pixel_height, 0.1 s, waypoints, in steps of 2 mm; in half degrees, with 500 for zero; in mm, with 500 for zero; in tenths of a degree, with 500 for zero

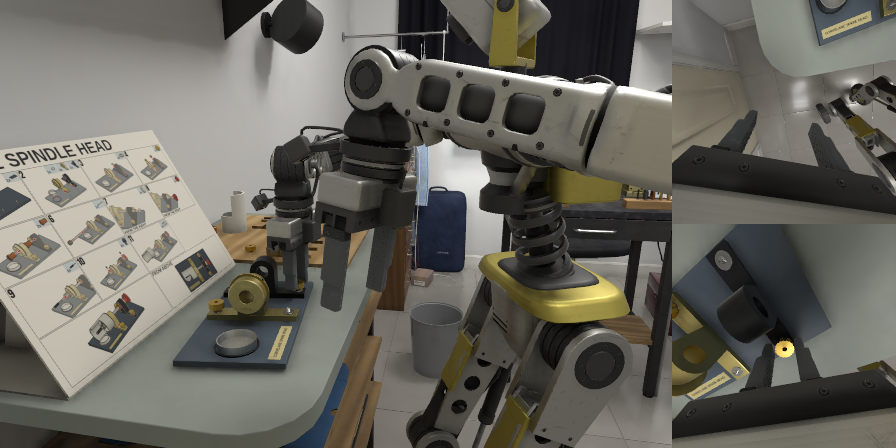R -78 324 826, 0 100 0, 42 0 91, 28. L 16 199 479, -15 99 -1, 59 10 80, 72. Base. Camera 1229, -1 26 97, 100 2 0

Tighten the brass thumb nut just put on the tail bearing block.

R296278453500465500500 L355287515 B500500500
